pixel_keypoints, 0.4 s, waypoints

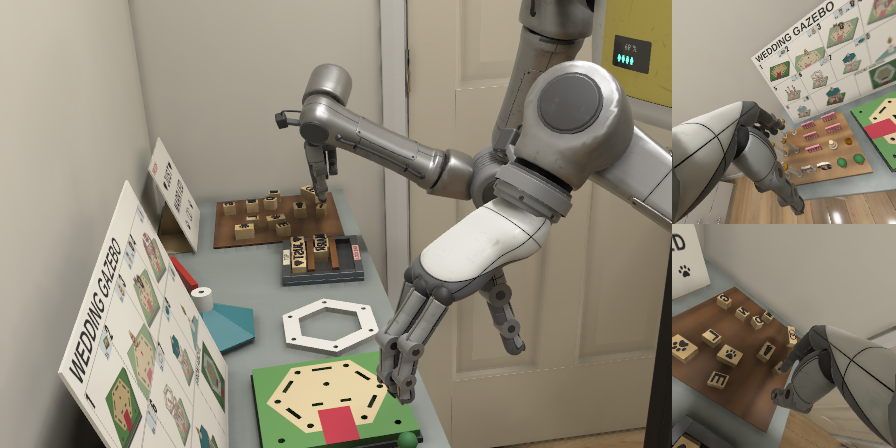R -31 -62 1476, 7 96 28, -14 -27 95, 16, tips 15 28 134, 17 74 135, 7 47 80, -11 43 71. L 104 117 675, 5 92 40, 91 -21 36, 104, tips 9 10 133, 25 -112 135, 6 -113 135, -11 -113 131. Base. Camera 596, -5 -92 -39

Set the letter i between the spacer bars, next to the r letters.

R479361517481453525485443526t500500500i500499500m500500500r500500499 L616510500 B500500500
